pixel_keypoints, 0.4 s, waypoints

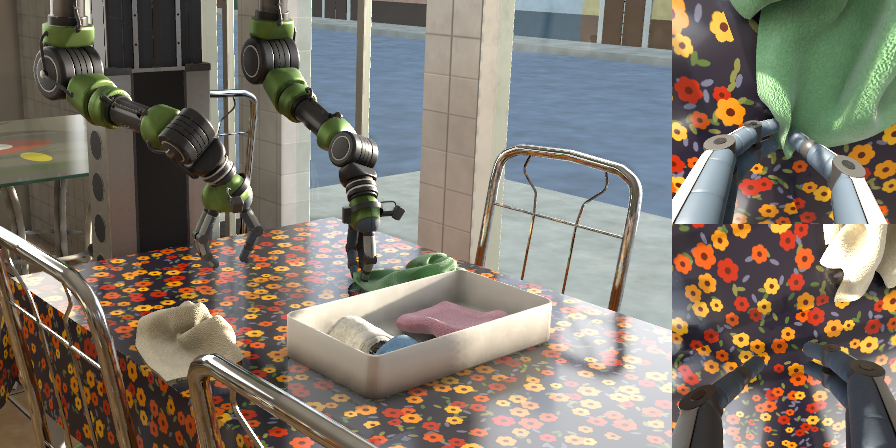R -194 58 1773, -1 96 26, -91 10 -40, 42, tips 0 -30 145, 12 29 147, -12 29 146. L 52 94 1920, -1 97 26, 30 25 -92, 9, tips 0 13 146, 12 -14 147, -12 -13 147. Base. Camera 1391, 2 -96 -26

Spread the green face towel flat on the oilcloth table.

R391450500410544501375550499i500500500m500500501 L527482501527573503523569499t500499500i500510500m500511500 B500500500
